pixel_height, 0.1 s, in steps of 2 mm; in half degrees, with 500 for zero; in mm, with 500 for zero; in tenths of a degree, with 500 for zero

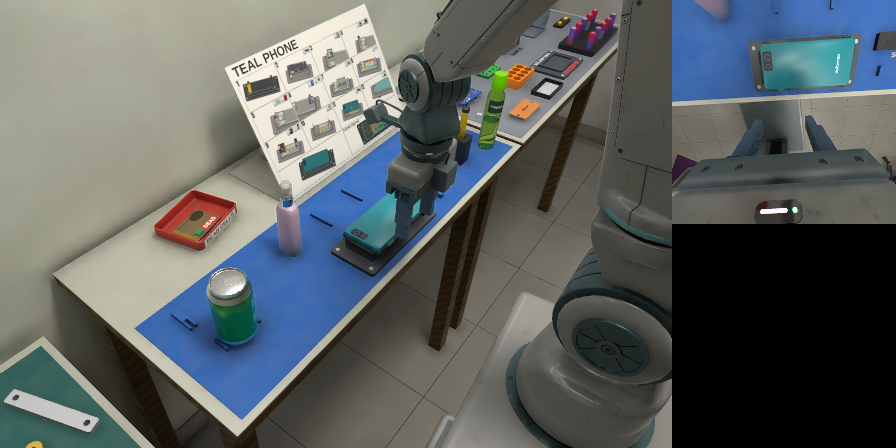R 119 515 590, 0 100 0, 60 0 80, 60. Base. Camera 1359, 0 67 75, 100 0 0

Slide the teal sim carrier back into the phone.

R415214425500500500500 B500500500
